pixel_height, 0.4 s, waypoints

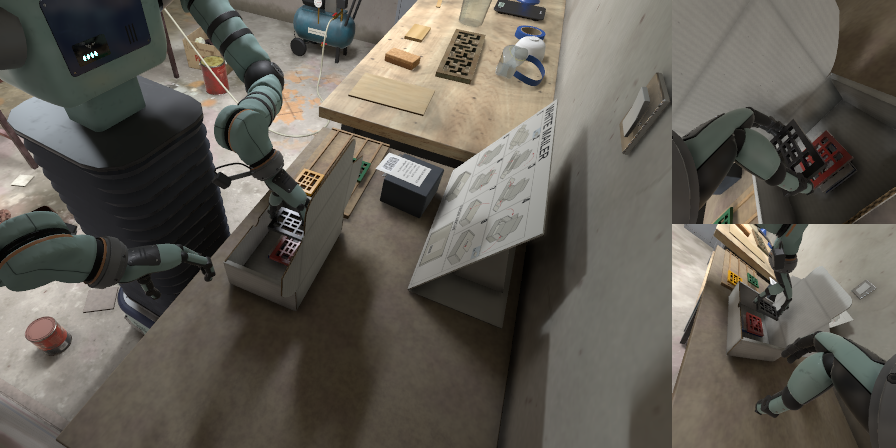R -212 515 322, 13 99 6, 89 -14 44, 66, tips 13 0 104, 17 79 105, 3 79 105. L -55 566 501, 0 100 1, -92 -1 39, 74, tips 12 4 104, 18 -84 106, 4 -83 105. Base. Camera 665, 4 75 66, 100 -6 0

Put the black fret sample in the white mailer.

R180281151t500500500i500500500m500500500 L289239055499500500485t500488501i500506502m500505500 B500500500
